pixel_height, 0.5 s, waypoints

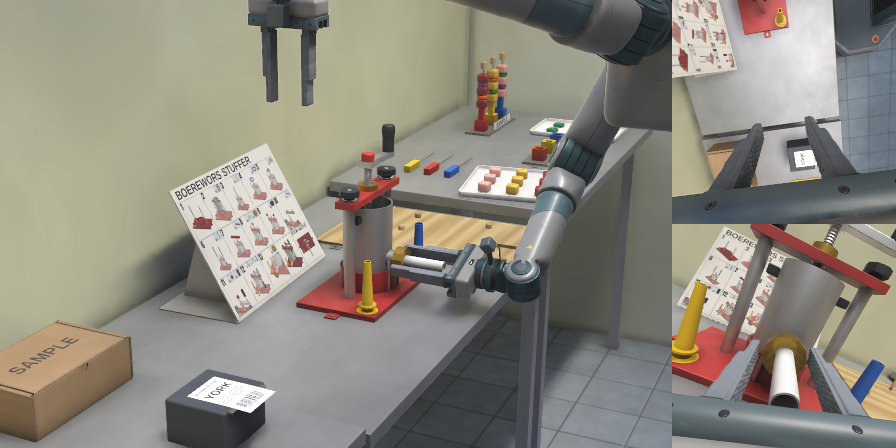R 138 812 2150, -89 0 45, 43 -27 86, 66. L -80 391 1824, 0 100 0, 89 0 -46, 57. Camera 884, 0 32 95, 100 0 0

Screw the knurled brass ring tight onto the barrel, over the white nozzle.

R403259073627500436500 L289095493499500500500
